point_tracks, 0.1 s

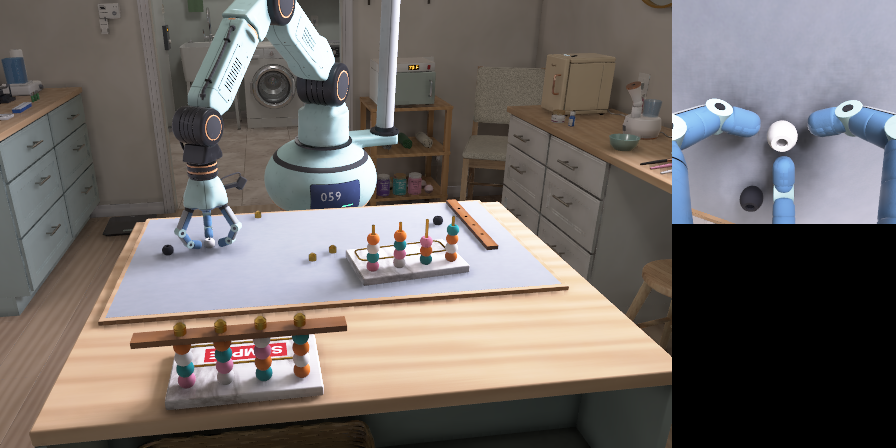R -265 42 1217, 1 93 38, 24 36 -90, 40, tips 0 -28 132, 24 14 133, -24 14 132. Base. Camera 516, -1 -92 -38
0: (203.6, 189.1, 1.172)
1: (208.4, 237.7, 1.244)
2: (209.6, 249.0, 1.190)
3: (0.000, -0.028, 0.132)
4: (0.024, 0.014, 0.133)
5: (-0.024, 0.014, 0.132)
base: (0.000, 0.000, 0.000)

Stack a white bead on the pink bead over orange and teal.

0: (203.8, 191.4, 1.174)
1: (208.5, 240.0, 1.246)
2: (209.8, 251.2, 1.192)
